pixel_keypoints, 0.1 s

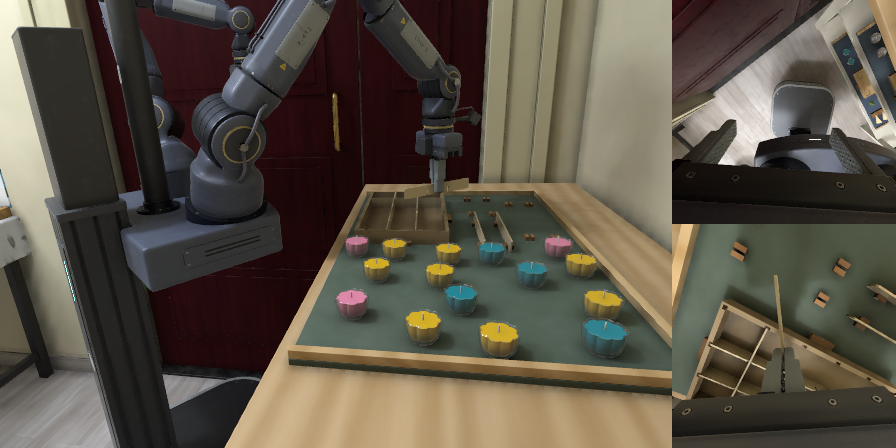R 230 -86 977, 6 95 32, 38 27 -88, 1. L -233 -315 1190, 5 95 32, 63 22 -74, 110. Base. Camera 1166, -5 -95 -32

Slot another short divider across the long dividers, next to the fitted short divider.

R581367497581446494582447499 L410260500427330500405328500 B500500500
